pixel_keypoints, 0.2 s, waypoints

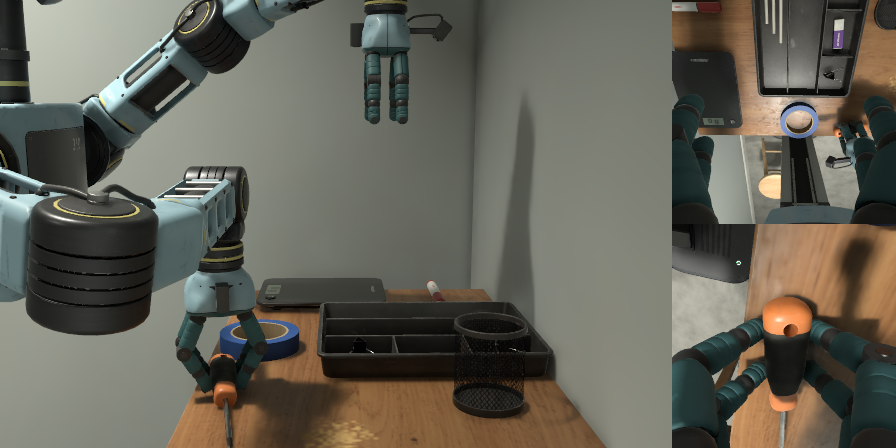R -139 183 885, 1 99 17, 97 -4 22, 24, tips 20 -19 130, 19 21 131, -19 21 131, -19 -20 131. L 69 -157 1024, 0 99 17, 0 17 -99, 112, tips 19 66 131, 19 -66 131, -19 -66 131, -19 66 131. Camera 1250, -1 -99 -17

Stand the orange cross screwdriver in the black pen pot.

R387549496378695498402691494t499517494i500472488m500472487r500526488 L548203499551335499545332499
